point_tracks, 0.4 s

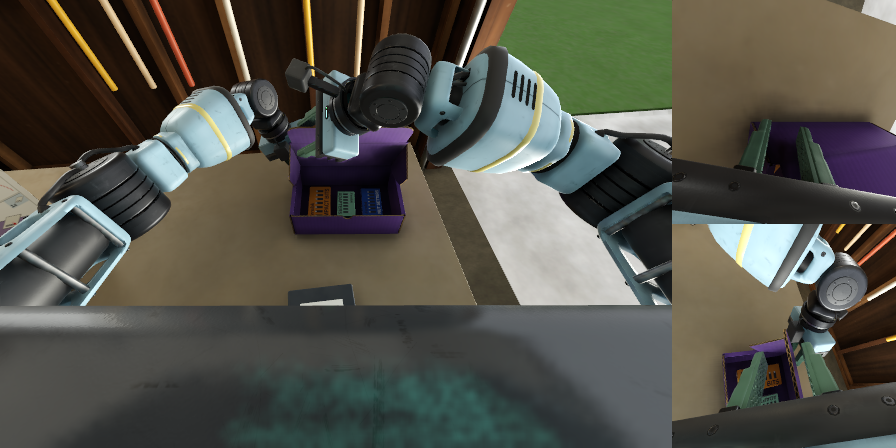R -55 -152 463, -58 3 81, 0 -100 3, 40. L -80 -146 684, 40 50 76, 91 -22 -34, 30. Base. Head 0 56. Camera 1399, 0 -56 -83
0: (345.8, 112.4, 0.365)
1: (304.0, 154.3, 0.462)
2: (304.2, 120.7, 0.464)
10: (278.4, 132.3, 0.592)
11: (313.0, 164.6, 0.675)
12: (296.2, 170.2, 0.692)
base: (0.000, 0.000, 0.000)
head: (-0.001, 0.977)

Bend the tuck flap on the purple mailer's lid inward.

0: (345.9, 112.4, 0.365)
1: (304.2, 143.1, 0.462)
2: (304.3, 131.8, 0.463)
10: (278.3, 132.2, 0.592)
11: (312.9, 164.6, 0.675)
12: (296.1, 170.2, 0.692)
head: (0.000, 0.977)
